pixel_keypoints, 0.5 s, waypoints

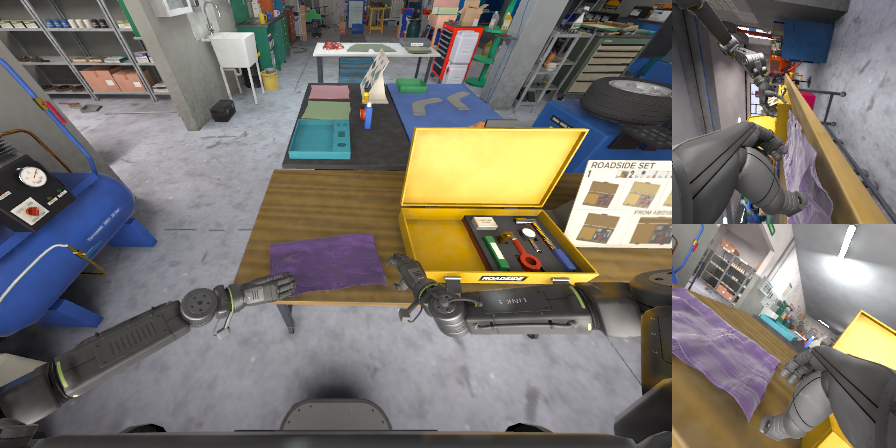R 164 143 640, -22 29 93, -17 -95 26, 51, tips 13 7 104, 18 71 105, 3 71 105, -11 71 102, -23 73 92. L -150 174 622, 28 -3 96, -95 14 28, 50, tips 13 -8 104, 18 -71 105, 3 -70 106, -11 -71 102, -24 -73 92. Base. Head 0 48. Camera 1422, 0 -67 -74

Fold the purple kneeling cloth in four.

R566511503561564464543531495t500500500i500499500m501500500r500499500l500500500 L421574445430578448457570463t500500500i500499500m501500500r499500500l500500500 B500500500
